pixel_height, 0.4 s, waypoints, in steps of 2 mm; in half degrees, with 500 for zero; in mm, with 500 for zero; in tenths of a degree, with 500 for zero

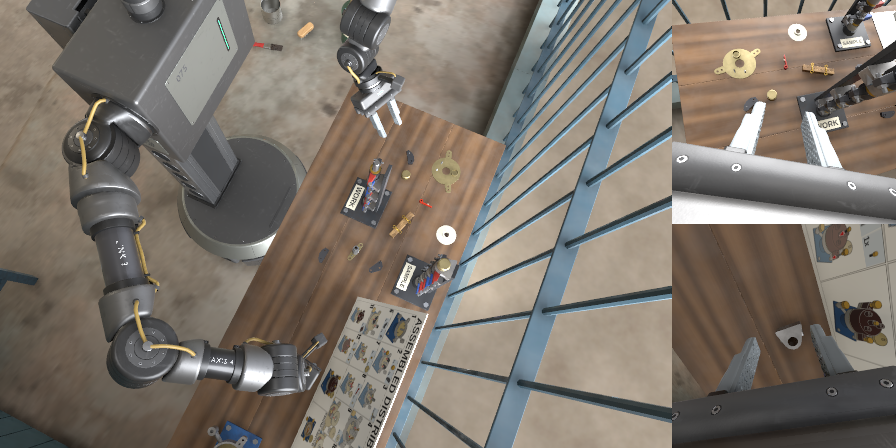R -88 1157 -36, 6 99 11, 85 0 -53, 58. L 131 1042 528, 41 79 -46, -75 0 -66, 42. Base. Camera 2016, 0 97 25, 100 0 0

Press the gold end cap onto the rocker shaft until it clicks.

R296370409488485506500 L401141446512532508500 B500500500
